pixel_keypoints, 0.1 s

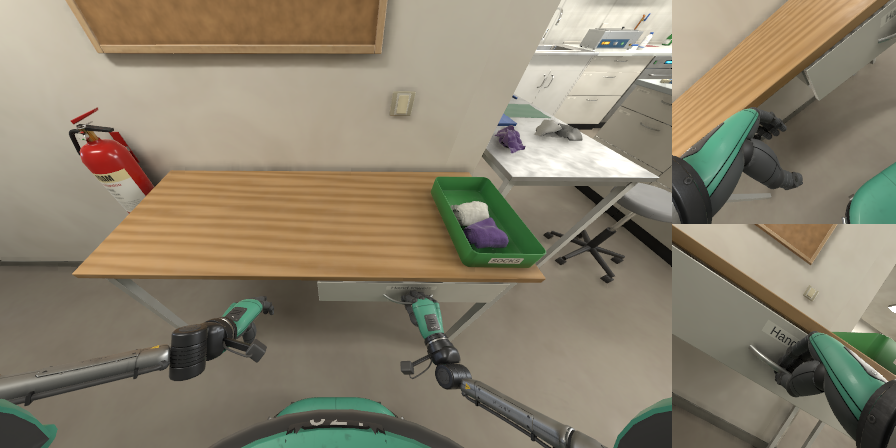R 219 239 701, -16 -5 99, -6 -100 -6, 0, tips 15 42 123, 22 50 124, 5 46 121, -12 48 121, -28 51 109. L -185 263 568, 11 69 72, -15 72 -68, 72, tips 15 -3 125, 21 -90 126, 4 -91 125, -12 -91 122, -28 -93 108. Base. Head 0 43. Camera 1383, 0 -70 -72

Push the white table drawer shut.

R589631511568611509567602509t503526488i498490495m500502501r500501500l500499499 L408623502420683501433626501t500500500i500500500m500500500r500500500l501501501 B500500500
